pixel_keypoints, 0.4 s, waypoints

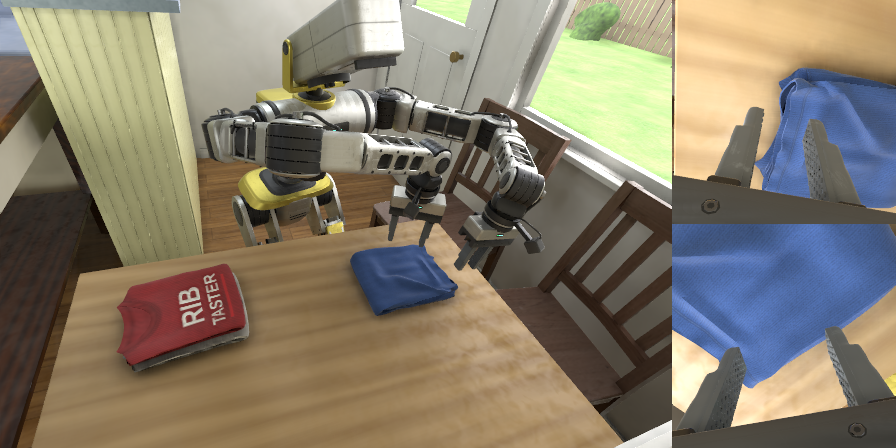R 164 32 807, -10 77 63, -98 -20 8, 61. L 291 87 773, -26 76 60, -91 2 -42, 31. Base. Camera 1395, 9 -77 -64

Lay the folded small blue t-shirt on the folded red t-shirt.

R591452518592516524562514506 L654500501615562499635560503 B500500500
